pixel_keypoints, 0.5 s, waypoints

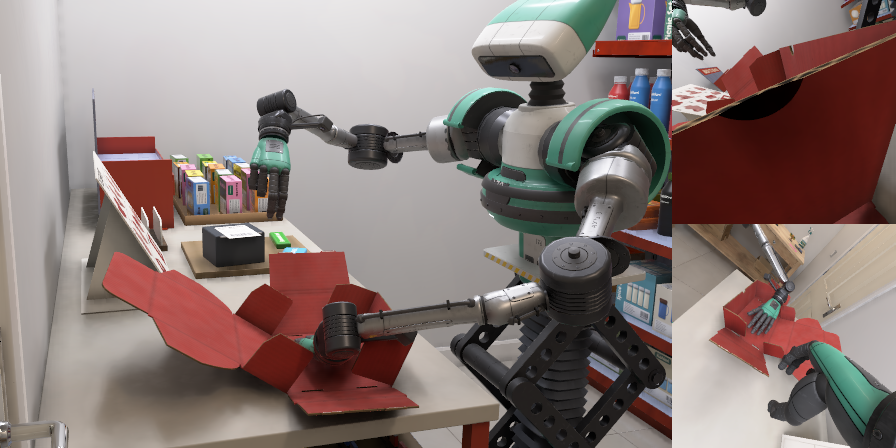R -119 -29 1500, -12 98 18, 10 20 -97, 48, tips 15 15 124, 24 78 126, 6 78 125, -10 40 66, -22 39 60. L -5 271 1266, -6 88 47, 15 47 -87, 31, tips 56 -104 74, 27 -144 96, 5 -155 100, -17 -145 97, -40 -123 85. Base. Camera 1379, 1 -98 -22

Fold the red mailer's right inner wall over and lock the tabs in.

R442383493434468498435480495t500500500i500500500m500500500r500500500l500500500 L500659502500763503495735499t499500500i499501502m500503504r499501501l500500500 B500500500
